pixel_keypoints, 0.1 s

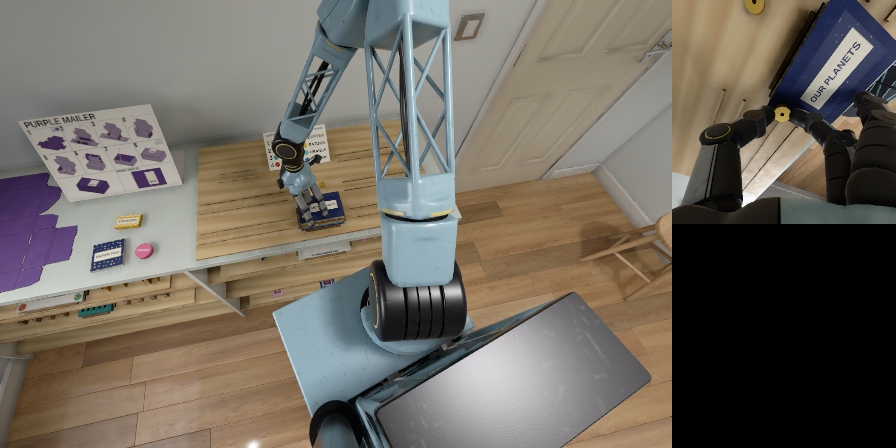R -125 -87 1016, -1 49 87, 65 67 -37, 18, tips 0 -24 176, 30 98 174, 0 17 178, -30 98 175. Camera 939, 0 -49 -87

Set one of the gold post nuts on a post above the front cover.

R460429500462458499465466502t500505499i500504498m500493498r500504498
